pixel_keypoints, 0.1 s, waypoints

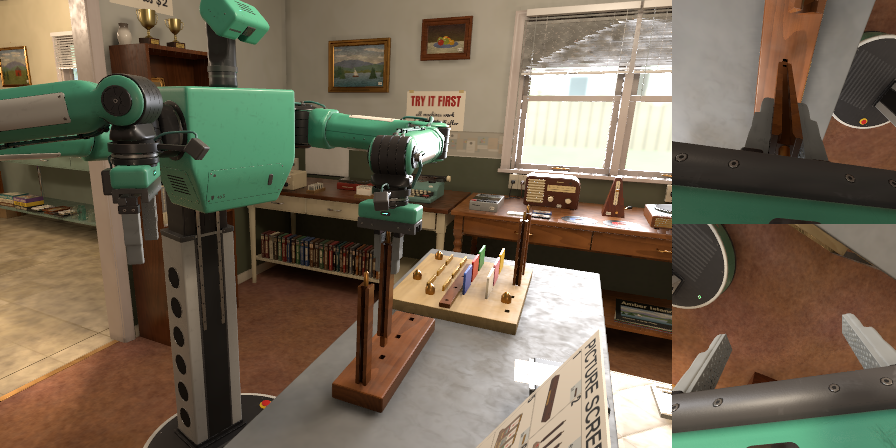R -291 29 701, -1 97 25, 20 25 -95, 110. L 98 79 880, -2 97 25, -89 -13 44, 20. Base. Camera 527, 1 -97 -25

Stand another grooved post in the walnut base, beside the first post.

R301409500316509500300547500 L550471497542562491552564501 B500500500
